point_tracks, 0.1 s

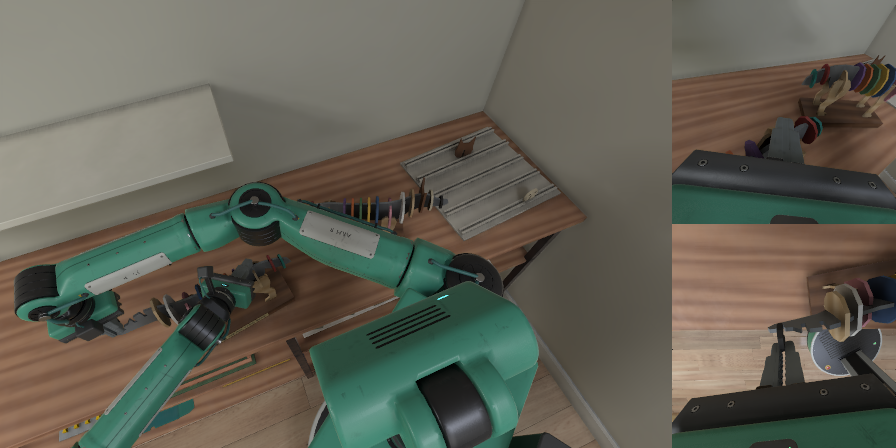R -475 227 748, 3 54 84, 86 -45 26, 5. L -224 103 879, 24 -52 82, 97 17 -17, 0. Base. Camera 994, -4 -55 -83
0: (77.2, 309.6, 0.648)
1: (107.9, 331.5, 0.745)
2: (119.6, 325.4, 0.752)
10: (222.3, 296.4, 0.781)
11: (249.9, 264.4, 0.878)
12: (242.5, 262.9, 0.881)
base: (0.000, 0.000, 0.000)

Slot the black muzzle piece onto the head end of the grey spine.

0: (78.4, 310.4, 0.650)
1: (109.9, 331.6, 0.748)
2: (119.5, 326.6, 0.753)
10: (222.5, 296.6, 0.783)
11: (250.1, 265.1, 0.880)
12: (242.6, 263.6, 0.884)
